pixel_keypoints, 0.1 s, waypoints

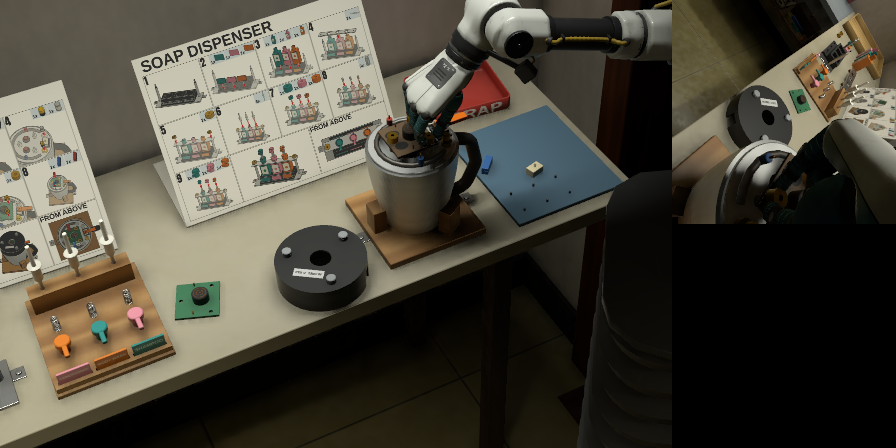R 150 -142 1769, -4 58 82, -80 47 -37, 3, tips 16 35 123, 15 62 125, 7 44 65, -10 41 58, -22 41 53. Base. Camera 2150, -7 -71 -70

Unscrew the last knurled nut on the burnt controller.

R605285502596361500589371500t500510497i502488496m500500500r500501499l500500499 B500500500
